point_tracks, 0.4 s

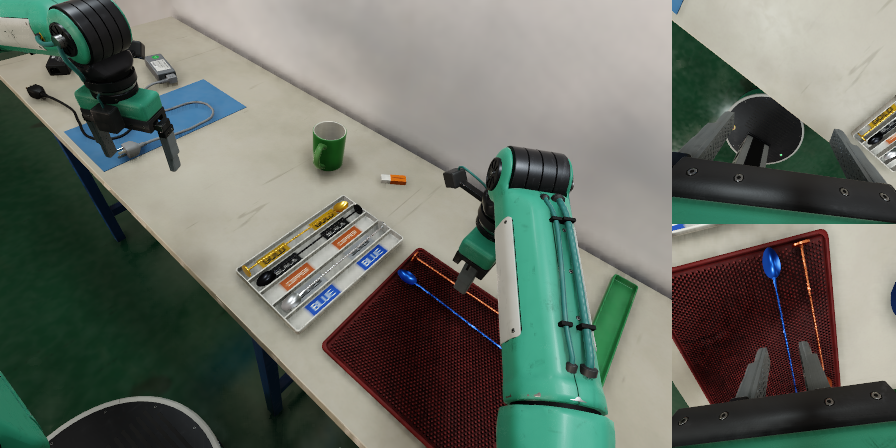R 213 85 602, -7 66 75, 70 -50 51, 34. L -335 -117 648, -8 66 75, 97 22 -9, 110. Camera 614, 7 -66 -75
0: (497.7, 227.0, 0.513)
1: (459.4, 286.0, 0.589)
2: (477.0, 266.7, 0.616)
10: (115.0, 90.6, 0.558)
11: (175.7, 162.4, 0.642)
12: (105.7, 147.2, 0.654)

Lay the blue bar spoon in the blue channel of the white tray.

0: (496.5, 254.6, 0.537)
1: (459.1, 307.3, 0.614)
2: (476.0, 287.8, 0.641)
10: (115.0, 90.5, 0.558)
11: (175.6, 162.4, 0.642)
12: (105.7, 147.2, 0.654)
